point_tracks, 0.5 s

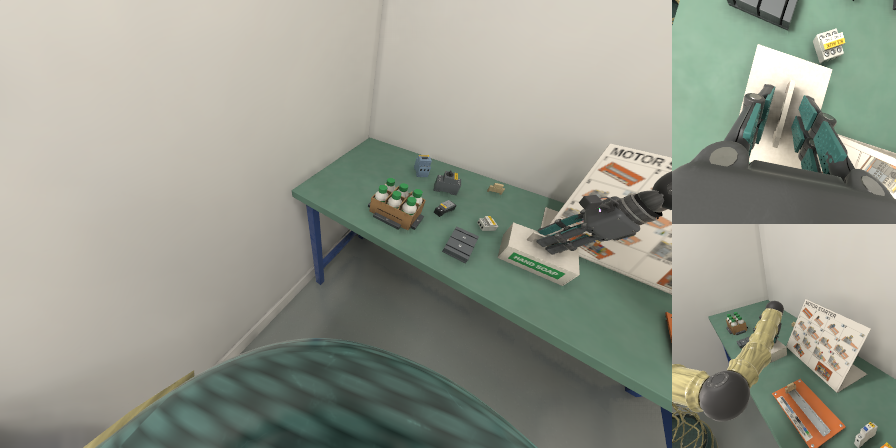R 581 41 603, -34 46 82, 57 -60 56, 35. Base. Camera 558, 0 -68 -73
0: (610.8, 217.0, 0.504)
1: (550.2, 244.9, 0.588)
2: (550.9, 232.0, 0.619)
base: (0.000, 0.000, 0.000)

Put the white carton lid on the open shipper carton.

0: (610.6, 217.4, 0.505)
1: (550.3, 241.2, 0.598)
2: (550.6, 236.0, 0.610)
